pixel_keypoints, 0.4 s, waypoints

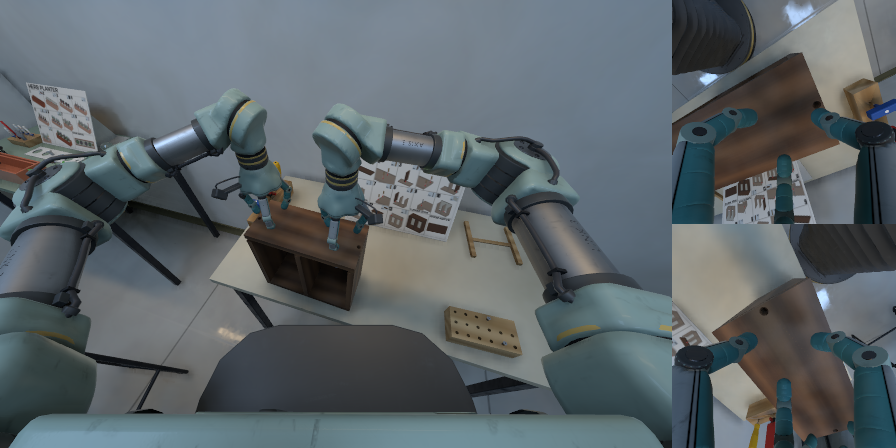R 11 18 533, 0 66 75, -98 17 -14, 64, tips 0 -40 147, 35 20 147, -34 20 147. L -168 -30 575, 0 65 76, -95 -22 19, 64, tips 0 40 147, 34 -20 147, -35 -19 147. Base. Head 0 49. Camera 727, 0 -66 -76

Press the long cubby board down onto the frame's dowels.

R504472558520518549485527548i500500500m500500500 L426440545422487539452499539t500500500i500500500m500500500 B500499500
